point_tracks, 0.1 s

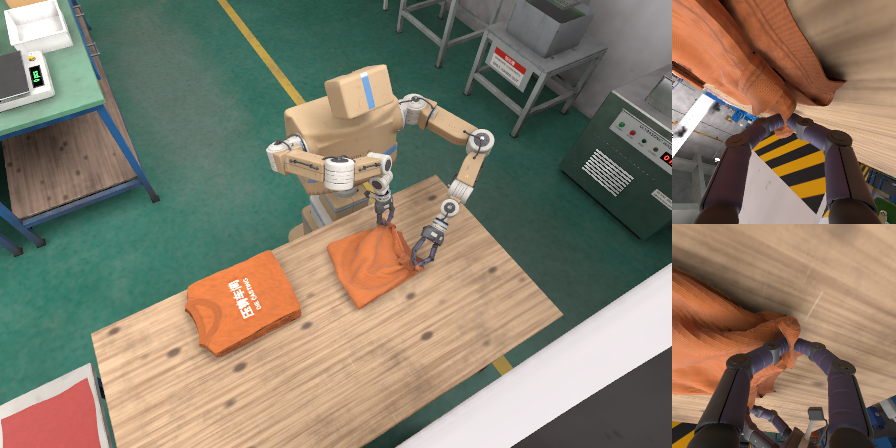R 199 -4 1601, 16 66 73, 65 -63 42, 3, tips 0 -1 145, 0 18 145. L 303 146 1500, -50 86 9, 83 44 33, 0, tips 0 10 145, 0 -6 146. Base. Camera 2178, 1 -55 -83
0: (382.6, 200.8, 1.513)
1: (383.2, 223.7, 1.596)
2: (386.6, 220.2, 1.605)
3: (0.000, -0.001, 0.145)
4: (0.000, 0.018, 0.145)
10: (432.6, 234.4, 1.489)
11: (418.0, 263.1, 1.503)
12: (413.9, 260.9, 1.497)
13: (0.000, 0.010, 0.145)
14: (0.000, -0.006, 0.146)
base: (0.000, 0.000, 0.000)

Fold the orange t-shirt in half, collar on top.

0: (382.7, 200.9, 1.513)
1: (383.4, 223.6, 1.596)
2: (386.5, 220.4, 1.605)
3: (0.000, 0.028, 0.122)
4: (0.000, -0.027, 0.116)
13: (0.000, -0.021, 0.125)
14: (0.000, 0.037, 0.110)
